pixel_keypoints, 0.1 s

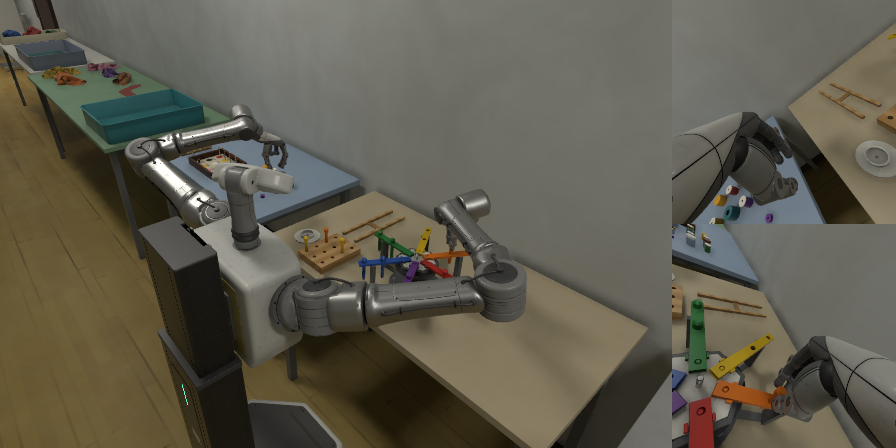R 367 60 1427, -2 84 55, 14 -54 83, 12, tips 16 35 135, 25 64 136, 6 62 136, -11 43 69. L -229 -222 1717, 1 85 52, -79 32 -51, 28, tips 15 -28 134, 26 -73 136, 7 -73 135, -11 -43 71. Base. Camera 952, -1 -85 -52

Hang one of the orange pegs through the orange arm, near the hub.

R620485506614537508613530503t501503499i501500499m500499500r500500500 L437367500433415498446408502t500500500i500500500m500501500r500500500 B500500500
